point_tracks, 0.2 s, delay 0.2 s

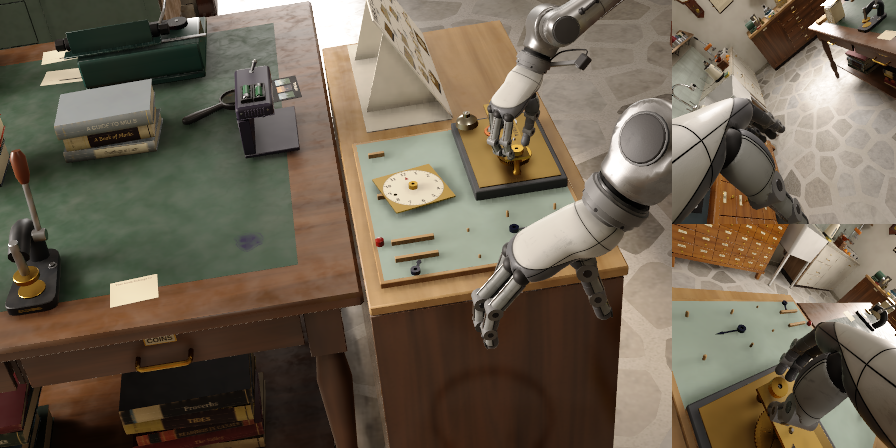R 345 -150 1907, 12 78 61, -77 46 -44, 35, tips 14 25 134, 25 76 135, 7 76 135, -11 43 71. L 220 94 1056, 13 79 60, 99 -15 -1, 104, tips 9 10 133, 25 -112 135, 6 -113 135, -11 -113 131. Base. Camera 1172, -13 -79 -60
0: (514.8, 90.4, 1.834)
1: (525.5, 138.5, 1.919)
2: (505.5, 150.8, 1.895)
3: (0.014, 0.025, 0.134)
4: (0.025, 0.076, 0.135)
5: (0.007, 0.076, 0.135)
6: (-0.011, 0.043, 0.071)
10: (543.1, 222.2, 0.984)
11: (601.3, 302.8, 1.055)
12: (485.5, 320.8, 1.056)
13: (0.009, 0.010, 0.133)
14: (0.025, -0.112, 0.135)
15: (0.006, -0.113, 0.135)
16: (-0.011, -0.113, 0.131)
base: (0.000, 0.000, 0.000)

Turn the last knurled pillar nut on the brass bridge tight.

0: (514.4, 89.8, 1.834)
1: (515.1, 136.7, 1.928)
2: (515.7, 152.5, 1.885)
10: (542.2, 222.4, 0.984)
11: (600.6, 302.8, 1.056)
12: (484.9, 320.8, 1.057)
